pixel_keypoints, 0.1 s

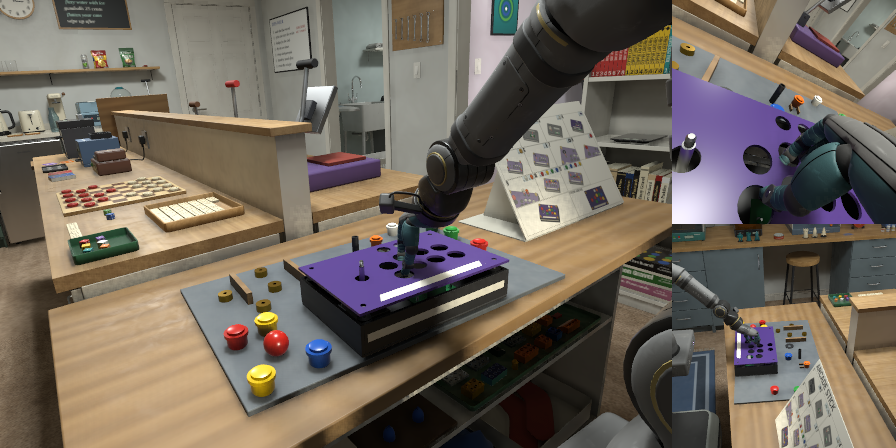R 106 63 674, -14 93 34, -3 -35 94, 13, tips 12 21 104, 12 56 105, 6 38 52. Base. Camera 358, -6 -95 -31

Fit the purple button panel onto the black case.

R581452501567564510565556492t501514496i502486495m500500500 B500500500
